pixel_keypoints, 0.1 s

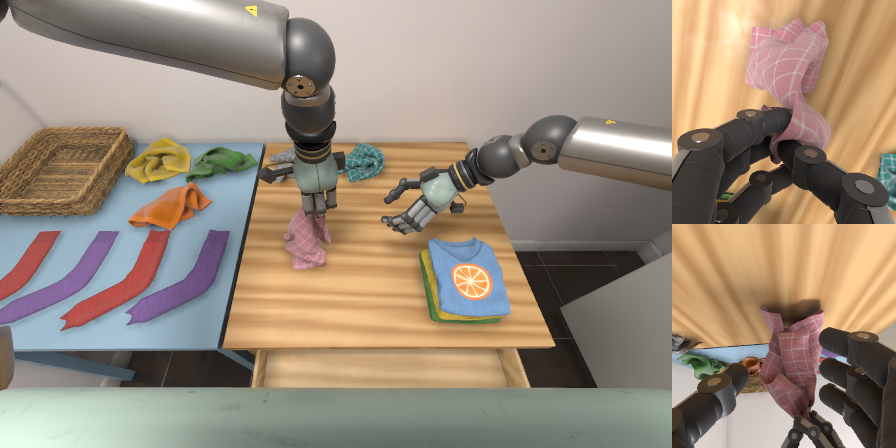R 129 -31 627, -74 39 55, -1 81 -58, 50, tips 0 -35 145, 23 33 147, 0 33 146, -23 33 146. L -38 -43 579, 0 53 85, -21 -83 51, 1, tips 0 4 145, 23 -4 145, 0 -14 148, -23 3 145. Base. Head 0 54. Camera 1447, 0 -58 -82

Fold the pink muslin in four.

R604442500553459503556499497t500499500i500500500m500500500r500501500 L475390450479452457480460463t500493497i500500500m500508498r500500500 B500500500 E500500
